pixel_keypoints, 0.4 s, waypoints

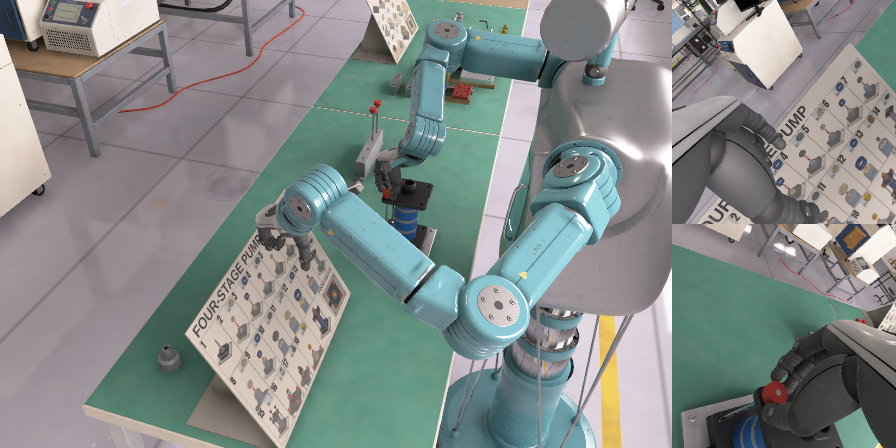R 121 -75 1387, 0 79 61, -40 -56 72, 21, tips 13 30 124, 23 68 125, 5 64 125. L -85 51 1032, 8 71 70, 79 38 -48, 44, tips 15 -6 124, 15 -87 125, 6 -44 74. Base. Camera 1783, 0 -79 -62

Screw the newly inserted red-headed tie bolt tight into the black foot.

R554377497561447505541443490t501497499i500500500m500503499 L439466500463553501437533499t500500500i500500500m500500500 B500500500
